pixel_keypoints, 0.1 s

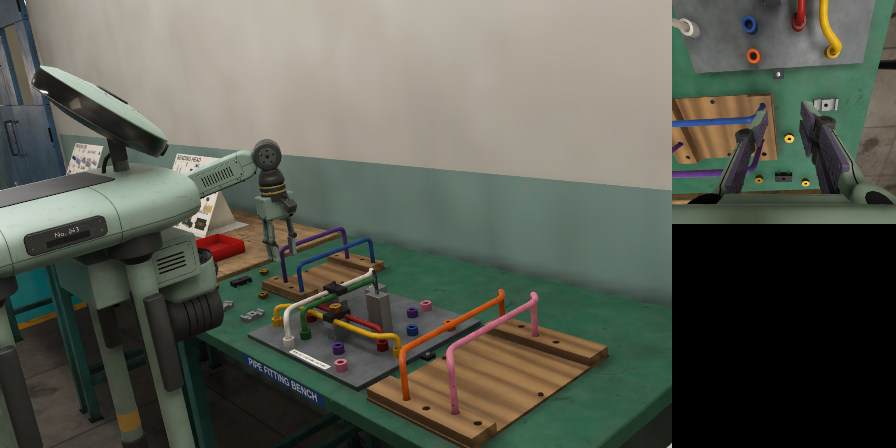R -132 68 1707, 14 95 27, -81 26 -53, 41. Base. Camera 652, -13 -95 -27

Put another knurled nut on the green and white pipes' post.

R435470509454534507431543512
